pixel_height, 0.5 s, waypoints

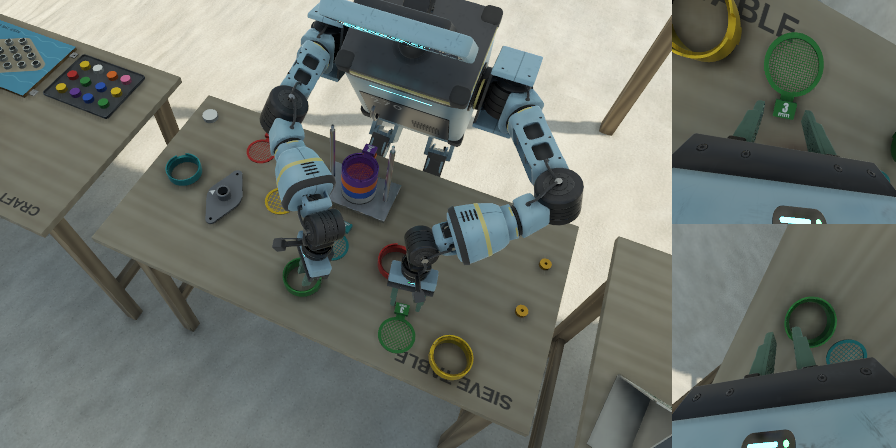R -70 1118 538, -24 97 -8, -32 0 95, 24. L 183 1186 496, -6 97 -25, -97 0 26, 53. Base. Camera 1241, 0 85 52, 100 -1 0

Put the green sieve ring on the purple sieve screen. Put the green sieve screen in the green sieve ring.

R305285064500500501500 L403302051500500500500
